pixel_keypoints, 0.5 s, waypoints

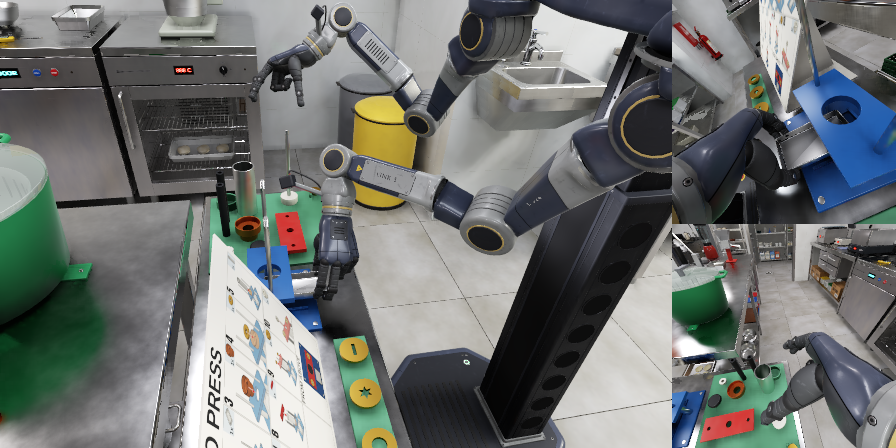R -138 -294 1013, -19 98 -2, -96 -19 19, 96, tips 15 -12 123, 24 105 124, 6 106 125, -10 40 66, -21 39 60. L -34 115 856, -24 81 53, -19 -58 79, 52, tips 14 -12 124, 24 -79 125, 6 -79 125, -10 -43 56, -22 -42 50. Base. Camera 643, 4 -81 -59

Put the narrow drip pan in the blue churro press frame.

Rt500500500i499500500m500500500r499499501l500500500 L487522506472579499477608513t502476496i499513498m500511498r500500500l501501500 B500500500
